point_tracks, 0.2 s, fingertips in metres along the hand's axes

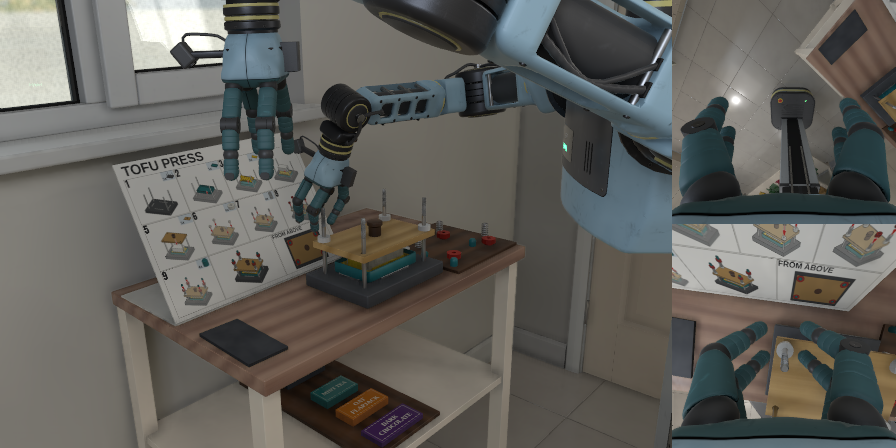R -37 -13 1183, -25 84 48, 59 -26 76, 33, tips 19 -25 131, 19 24 132, -19 24 131, -19 -25 131. L -84 -79 715, 4 95 31, 10 -31 95, 112, tips 19 66 131, 19 -66 131, -19 -66 131, -19 66 131. Base. Camera 489, -3 -95 -31
0: (330.8, 159.2, 1.125)
1: (306.5, 219.6, 1.163)
2: (323.8, 212.4, 1.203)
3 thumb: (0.019, -0.025, 0.131)
4 index: (0.019, 0.024, 0.132)
5 middle: (-0.019, 0.024, 0.131)
6 ring: (-0.019, -0.025, 0.131)
10: (252.9, 44.3, 0.679)
11: (272.3, 143.0, 0.778)
12: (247.3, 166.7, 0.653)
13 thumb: (0.019, 0.066, 0.131)
14 index: (0.019, -0.066, 0.131)
15 middle: (-0.019, -0.066, 0.131)
16 ring: (-0.019, 0.066, 0.131)
base: (0.000, 0.000, 0.000)

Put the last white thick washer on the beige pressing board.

0: (337.2, 129.6, 1.118)
1: (311.8, 190.9, 1.155)
2: (326.6, 184.8, 1.195)
3 thumb: (0.019, -0.023, 0.130)
4 index: (0.019, 0.022, 0.131)
5 middle: (-0.019, 0.023, 0.131)
6 ring: (-0.019, -0.023, 0.131)
10: (253.0, 44.4, 0.679)
11: (272.2, 143.1, 0.778)
12: (247.2, 166.7, 0.653)
